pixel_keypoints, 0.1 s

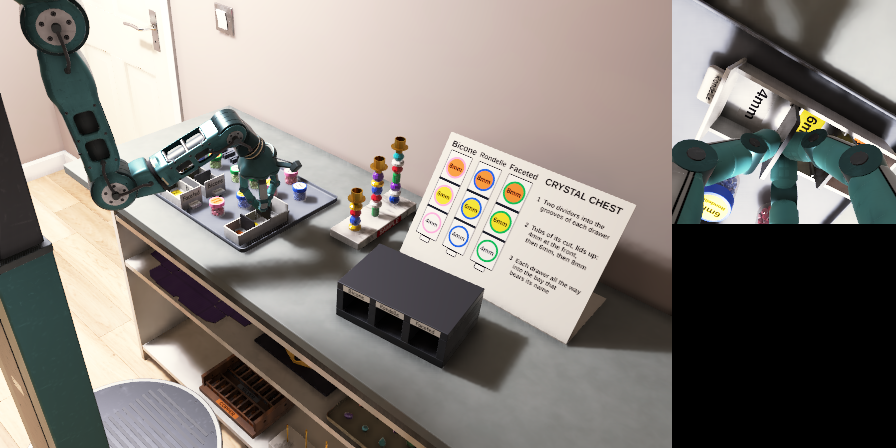R -179 -47 1482, 0 81 59, -69 43 -58, 1, tips 0 -11 152, 6 3 152, -6 4 152. Base. Camera 1728, 3 -82 -57

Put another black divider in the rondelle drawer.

R422408502428471501423474504t500510495i488493492m512493492 B500500500
